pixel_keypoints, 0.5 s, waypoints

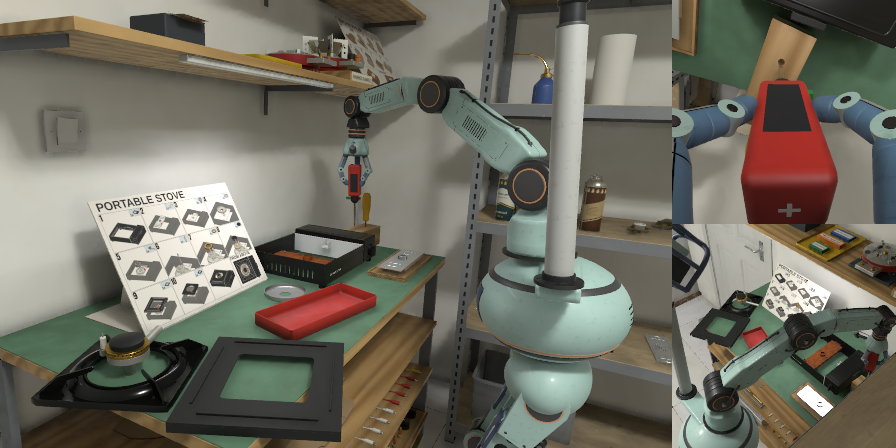R 66 -148 1581, -3 97 22, -77 -17 62, 41, tips 0 -29 145, 25 16 145, -23 14 145. Base. Camera 443, 4 -98 -22

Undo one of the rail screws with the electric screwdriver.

R526379463530435466519433461t500530484i467476476m533481477 B500500500
